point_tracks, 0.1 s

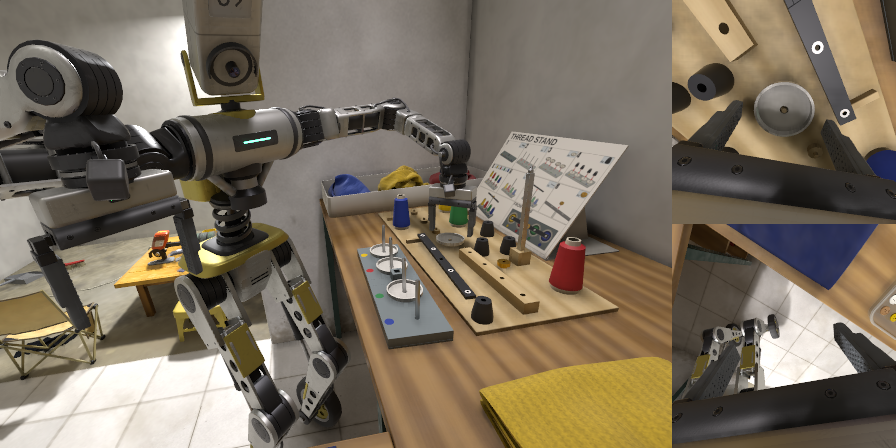R -216 70 353, 9 93 35, -61 33 -72, 110. L 317 13 869, 9 93 36, -79 -15 60, 93. Base. Camera 1208, -9 -93 -35
0: (104.5, 180.6, 0.310)
1: (196.0, 260.9, 0.399)
2: (72.0, 317.0, 0.306)
10: (451.7, 185.6, 0.826)
11: (430.0, 224.6, 0.902)
12: (471.0, 231.3, 0.835)
base: (0.000, 0.000, 0.000)

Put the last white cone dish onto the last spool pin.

0: (104.8, 180.7, 0.310)
1: (196.1, 261.0, 0.399)
2: (72.2, 317.1, 0.306)
10: (451.4, 192.6, 0.833)
11: (430.0, 230.7, 0.909)
12: (470.8, 237.6, 0.843)
